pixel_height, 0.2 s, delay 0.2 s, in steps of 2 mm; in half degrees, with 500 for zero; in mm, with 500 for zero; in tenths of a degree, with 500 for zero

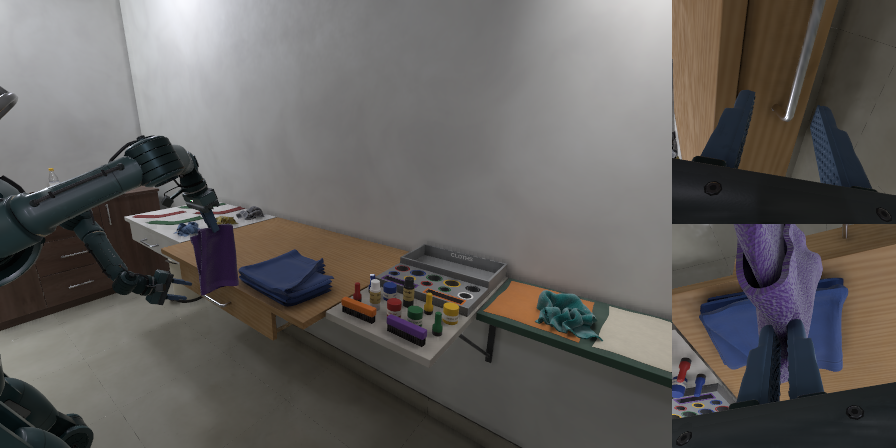R -381 314 1033, 21 95 23, -76 0 65, 8. L -564 600 1176, 61 47 64, -32 88 -34, 44. Base. Camera 1403, 0 29 96, 100 1 0

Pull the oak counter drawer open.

R212226544500500500496 L192294390502497502500 B500500500
